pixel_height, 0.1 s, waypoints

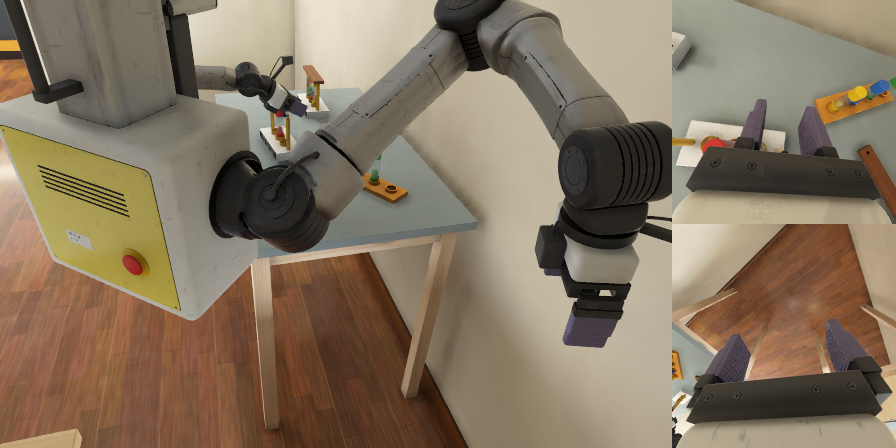R 284 350 359, 15 99 3, -17 6 -98, 94. L -90 497 1282, 77 55 34, 40 0 -92, 42. Base. Camera 658, 3 58 81, 100 -5 0

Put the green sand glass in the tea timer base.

R572298308 L304110156500500500500 B500500500
